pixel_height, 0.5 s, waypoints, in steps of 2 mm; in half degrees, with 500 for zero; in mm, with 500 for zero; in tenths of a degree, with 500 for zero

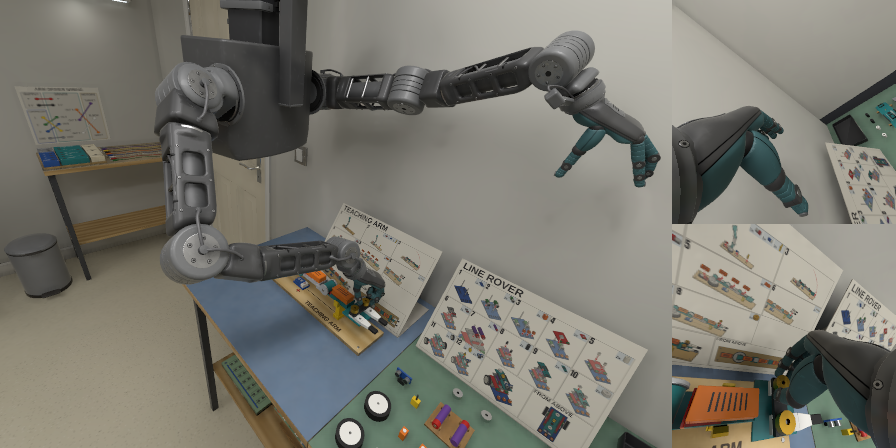R 150 623 698, 0 100 0, 95 0 31, 16, tips 13 30 125, 25 60 125, 5 63 125, -10 43 56. L 508 140 544, 25 96 14, -84 14 53, 96, tips 15 12 123, 21 -106 124, 4 -106 125, -13 -107 122. Base. Camera 1591, 5 47 88, 100 -10 0

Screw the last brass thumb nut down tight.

R364294496500486500527t501488500i499516500m501511500r500498505 L598174726500500500500t500500500i500500500m500500500 B500500500
